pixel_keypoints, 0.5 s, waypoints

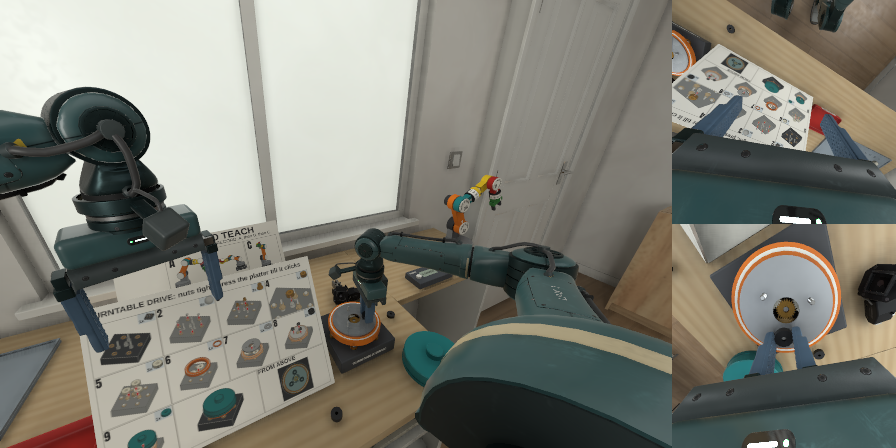R 81 237 652, 0 91 41, -26 -39 88, 24. L -210 106 302, 0 91 40, -74 27 -62, 110. Base. Camera 575, 0 -91 -40

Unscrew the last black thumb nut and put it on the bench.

R532575497536633523522630472 L297493499 B500500500
